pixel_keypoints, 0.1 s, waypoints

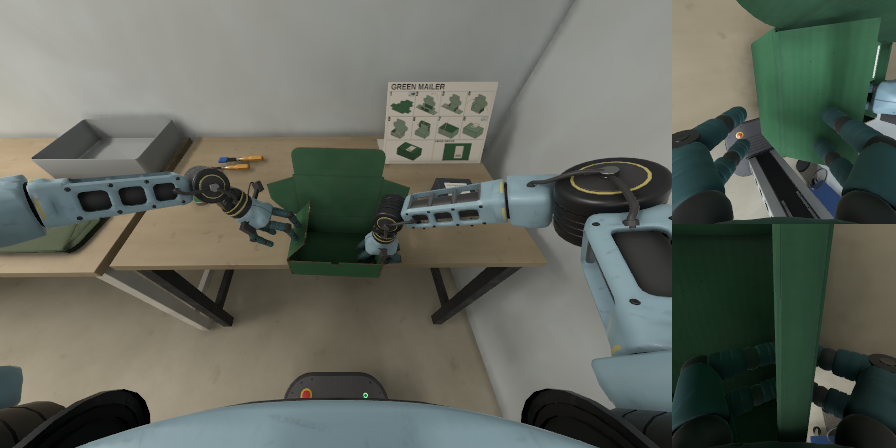R 118 107 675, -2 59 81, 100 4 -1, 4, tips 19 -6 107, 19 14 107, -19 14 107, -19 -6 108. L -139 27 593, 50 47 73, 87 -23 -45, 70, tips 19 43 129, 19 -43 129, -19 -43 129, -19 40 129. Base. Head 0 52. Camera 604, 0 -61 -79

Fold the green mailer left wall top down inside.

R545521506535552505540553505t500504496i500491494m500492494r500509492 L433494554475522558450530543t500500500i500500500m500500500r500503500 B500500500 E499498
